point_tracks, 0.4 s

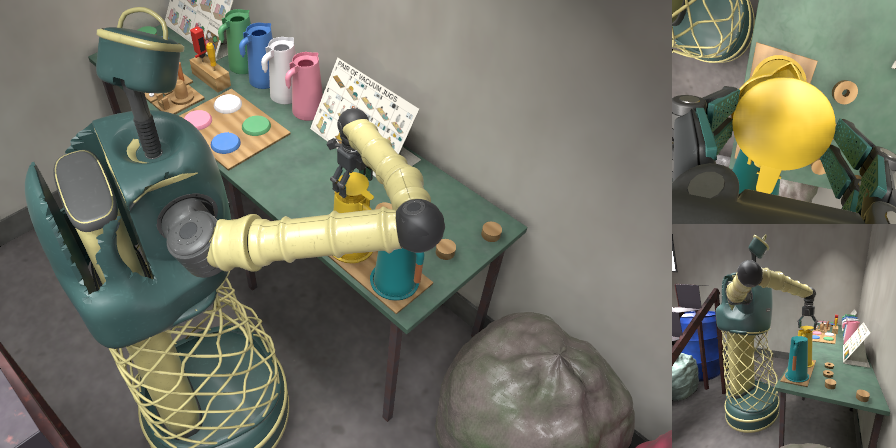R 51 -124 1946, 1 65 76, 75 -51 43, 95. Base. Camera 1665, -1 -66 -75
0: (352.0, 152.7, 1.855)
1: (337.5, 191.2, 1.921)
2: (365.6, 172.9, 1.970)
base: (0.000, 0.000, 0.000)

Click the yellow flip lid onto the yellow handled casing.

0: (350.6, 160.3, 1.863)
1: (337.4, 197.7, 1.931)
2: (363.0, 181.0, 1.976)
